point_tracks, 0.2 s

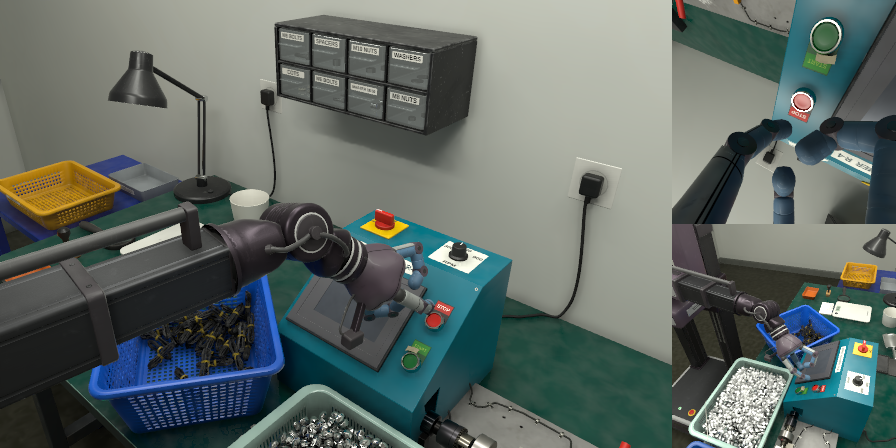R 127 114 806, 71 43 55, -42 -38 83, 9, tips 0 0 146, 16 10 108, -16 9 109. Camera 728, 1 -88 -48
0: (366.5, 271.0, 0.740)
1: (429.7, 308.0, 0.794)
2: (418.5, 297.9, 0.818)
3: (0.000, 0.000, 0.146)
4: (0.016, 0.010, 0.108)
5: (-0.016, 0.009, 0.109)

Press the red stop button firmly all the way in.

0: (369.9, 271.5, 0.745)
1: (430.0, 310.8, 0.801)
2: (419.0, 300.7, 0.825)
3: (0.000, 0.000, 0.147)
5: (-0.016, 0.009, 0.108)
